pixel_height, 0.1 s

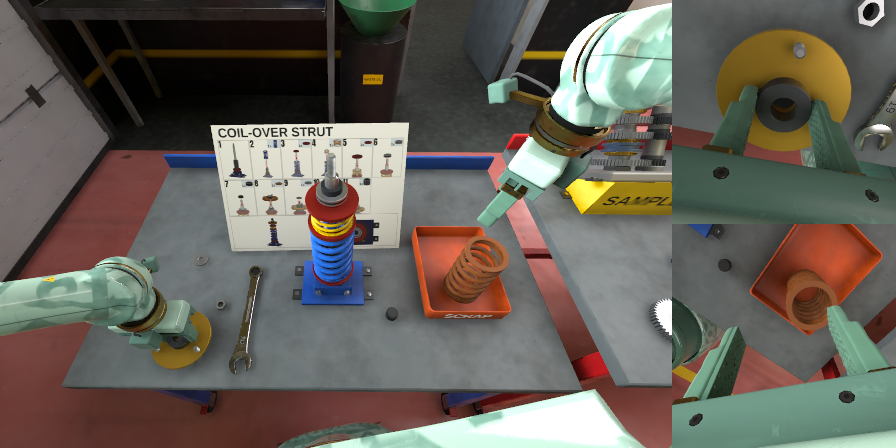R 242 331 291, -8 99 7, 64 0 77, 70. L -305 587 173, -1 100 1, 100 1 0, 44. Base. Head -10 53. Camera 639, 0 80 60, 100 0 0

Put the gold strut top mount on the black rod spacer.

R499201308 L175321104500500500490 B500500500 E501500
